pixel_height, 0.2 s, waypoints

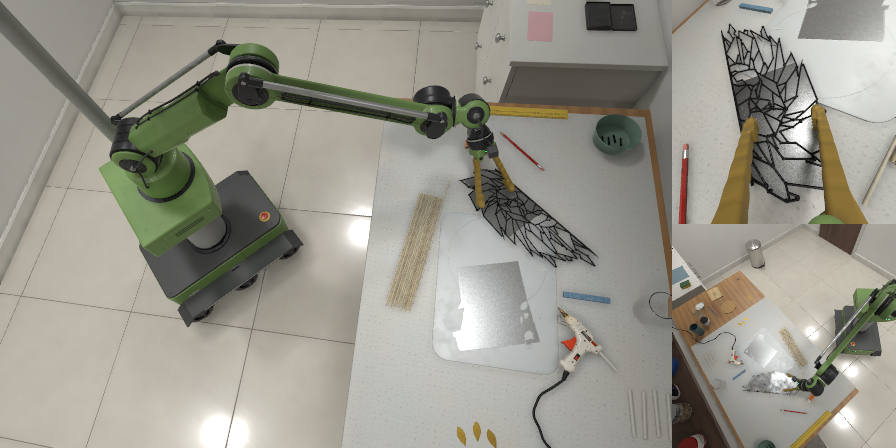R 324 1114 543, 31 75 -59, -89 0 -46, 82. Camera 1135, -10 91 39, 99 11 0

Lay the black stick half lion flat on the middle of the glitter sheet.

R497201021500475500500
